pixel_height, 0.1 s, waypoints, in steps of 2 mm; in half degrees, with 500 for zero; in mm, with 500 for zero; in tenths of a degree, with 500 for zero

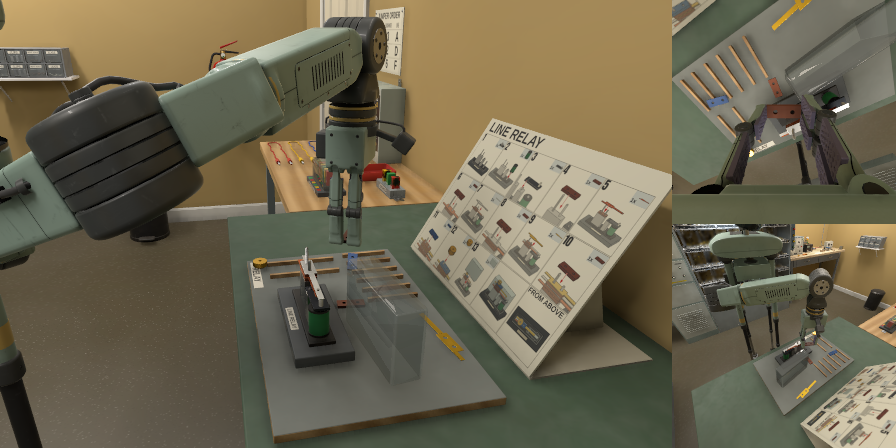R 24 260 656, 0 100 -1, -27 -1 -96, 43. Base. Camera 1266, 1 37 93, 100 -1 0

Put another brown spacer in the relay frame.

R316226503500455501491 B500500500
